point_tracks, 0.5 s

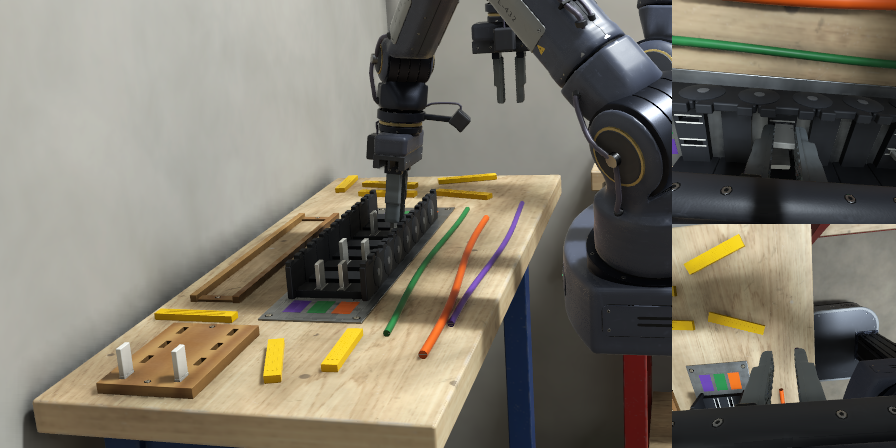R 288 -212 1721, 9 96 25, 95 0 -32, 20. L 87 -17 1541, -5 97 23, -30 21 -93, 19. Base. Camera 421, -8 -96 -25
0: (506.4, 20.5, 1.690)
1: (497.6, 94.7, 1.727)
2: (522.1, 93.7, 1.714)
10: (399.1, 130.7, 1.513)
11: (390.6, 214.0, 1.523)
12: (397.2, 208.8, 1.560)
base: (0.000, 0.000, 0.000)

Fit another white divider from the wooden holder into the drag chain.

0: (506.7, 20.4, 1.690)
1: (497.9, 94.7, 1.727)
2: (522.4, 93.7, 1.714)
10: (387.8, 144.9, 1.517)
11: (391.6, 226.5, 1.537)
12: (395.0, 223.0, 1.555)
